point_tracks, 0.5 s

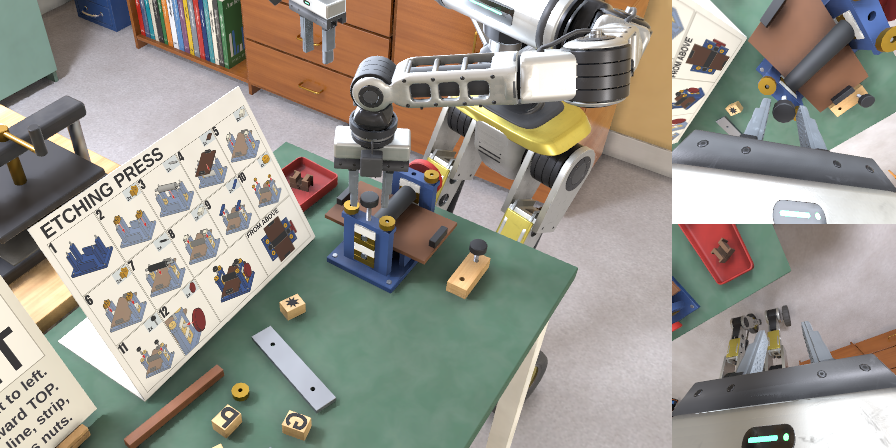R -35 -333 1419, 0 74 68, -66 -51 56, 48. L 53 -41 1166, -1 73 68, 100 5 -4, 37. Base. Camera 1761, 0 -73 -68
0: (315.8, -9.3, 1.337)
1: (328.5, 56.7, 1.400)
2: (305.7, 43.3, 1.438)
10: (371.8, 134.9, 1.084)
11: (386.7, 197.7, 1.164)
12: (350.6, 195.9, 1.167)
base: (0.000, 0.000, 0.000)

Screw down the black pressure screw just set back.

0: (315.7, -9.1, 1.338)
1: (328.4, 56.9, 1.400)
2: (305.6, 43.5, 1.438)
10: (371.2, 134.9, 1.084)
11: (374.5, 195.7, 1.168)
12: (362.4, 197.8, 1.164)
